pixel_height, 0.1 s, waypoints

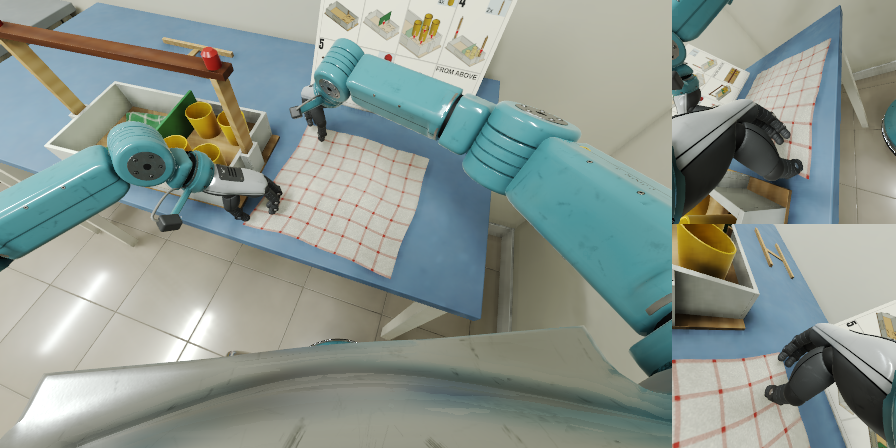R -47 453 505, 0 100 0, -39 0 92, 43, tips 15 18 124, 21 76 125, 4 76 125. L -159 463 276, 0 100 0, -92 0 -39, 37, tips 15 -20 124, 21 -73 125, 4 -73 125. Base. Camera 494, 0 88 47, 100 0 0

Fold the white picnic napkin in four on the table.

R314130031501500500499t500500500i500499500 L257212027500500500501t500500500i501499500m500500500 B500500500
